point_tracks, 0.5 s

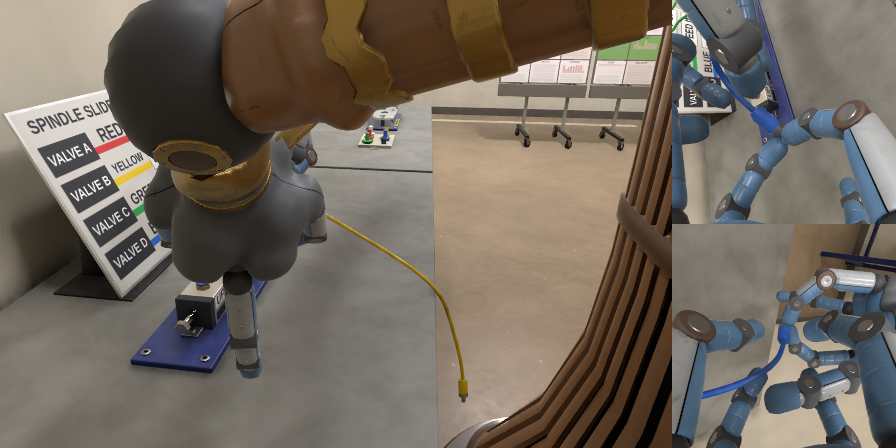R -88 -48 532, -4 95 -31, -65 -26 -71, 60, tips 0 -40 179, 40 0 179, 0 40 179, -40 0 179. L -86 21 511, -8 31 95, 100 -3 9, 0, tips 0 10 163, 114 0 178, 0 -9 162, -115 0 177. Base. Camera 414, 0 -93 -38
0: (259.3, 75.7, 0.570)
1: (277.9, 188.0, 0.561)
2: (217.8, 162.6, 0.504)
3: (0.000, -0.040, 0.179)
4: (0.040, 0.000, 0.179)
5: (0.000, 0.040, 0.179)
6: (-0.040, 0.000, 0.179)
10: (235.1, 202.8, 0.397)
11: (258.3, 244.2, 0.512)
12: (237.8, 245.0, 0.510)
13: (0.000, 0.010, 0.163)
14: (0.114, 0.000, 0.178)
15: (0.000, -0.009, 0.162)
16: (-0.115, 0.000, 0.177)
base: (0.000, 0.000, 0.000)

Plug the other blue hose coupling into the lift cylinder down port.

0: (261.1, 96.0, 0.562)
1: (273.3, 207.7, 0.546)
2: (225.9, 189.3, 0.502)
3: (0.000, -0.031, 0.179)
4: (0.031, 0.000, 0.179)
5: (0.000, 0.030, 0.179)
6: (-0.030, 0.000, 0.179)
10: (235.4, 202.5, 0.397)
11: (258.5, 243.9, 0.512)
12: (238.0, 244.7, 0.510)
13: (0.000, 0.000, 0.155)
14: (0.114, 0.000, 0.177)
15: (0.000, 0.004, 0.151)
